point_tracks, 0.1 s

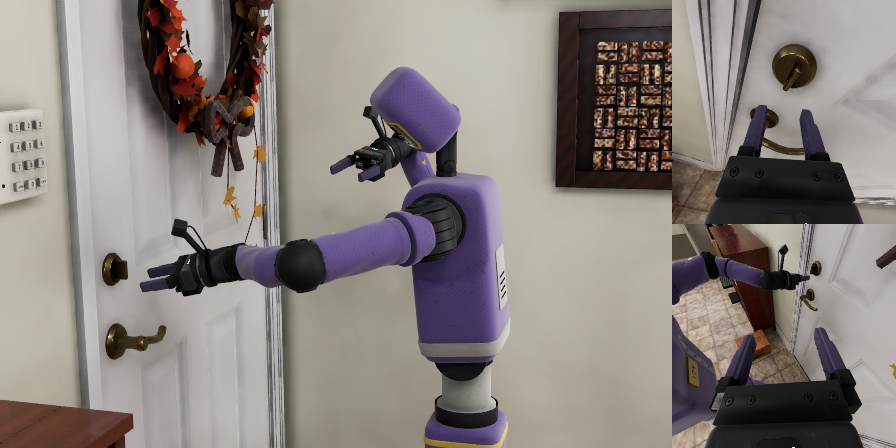R 28 -106 2022, -68 39 -61, -72 -23 66, 68. L -339 102 1813, -95 19 23, 12 -47 88, 38. Camera 1446, -2 -99 -17
0: (386.8, 150.9, 2.096)
1: (364.4, 175.6, 1.994)
2: (333.1, 167.3, 2.051)
10: (210.7, 266.5, 1.785)
11: (154.7, 270.3, 1.839)
12: (145.7, 286.7, 1.788)

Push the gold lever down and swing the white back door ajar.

0: (386.8, 151.0, 2.096)
1: (364.4, 175.7, 1.994)
2: (333.1, 167.3, 2.051)
10: (215.1, 266.4, 1.791)
11: (158.6, 274.0, 1.841)
12: (153.0, 293.7, 1.794)
